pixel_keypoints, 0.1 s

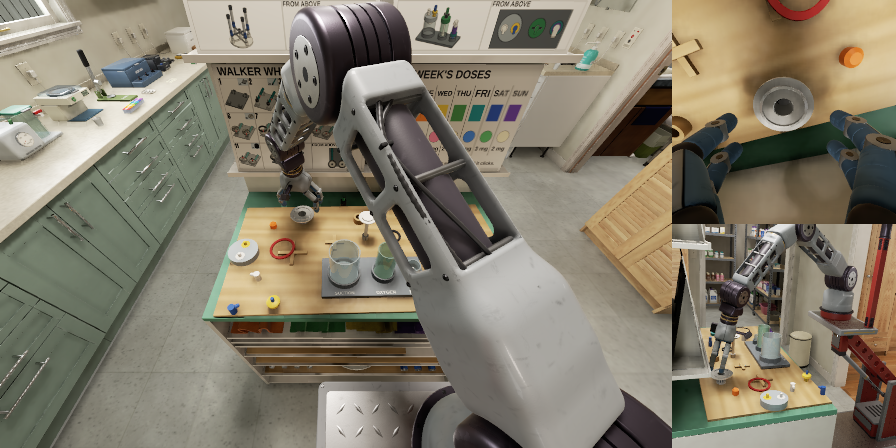R -117 -76 839, 5 52 85, -97 -19 17, 99, tips 18 -57 147, 18 57 147, -18 57 147, -18 -57 147. Base. Head 0 47. Camera 657, 0 -68 -73

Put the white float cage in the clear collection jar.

R459435519484475516449465518t500500500i500500500m500499500r500500500
